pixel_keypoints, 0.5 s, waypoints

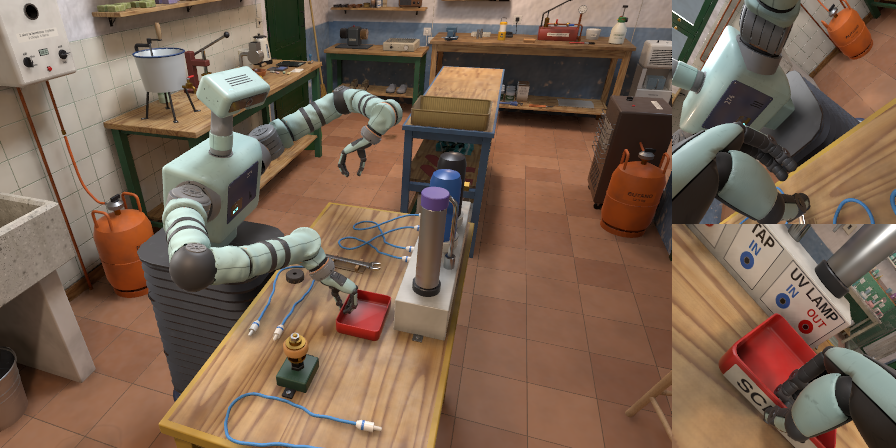R 23 213 1175, 2 86 50, 94 15 -29, 0, tips 13 32 104, 17 42 105, 4 42 105. L 52 -157 1417, 1 92 38, 100 0 -5, 23, tips 13 -22 104, 20 -57 105, 5 -57 105. Base. Camera 1662, -2 -86 -50

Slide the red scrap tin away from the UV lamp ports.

R508566500t502516493i499489495m500494497 L516364500524422500508422500t500500500i500500500m500500501 B500500500
